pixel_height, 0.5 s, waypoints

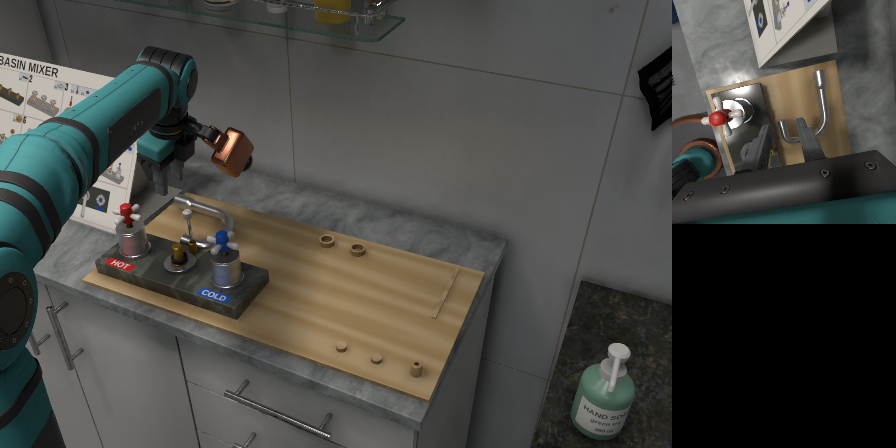R -310 629 1015, -17 97 17, 43 -9 90, 35. Base. Camera 779, -1 58 81, 100 1 0

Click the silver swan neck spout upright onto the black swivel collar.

R216188093523498520500 B500500500
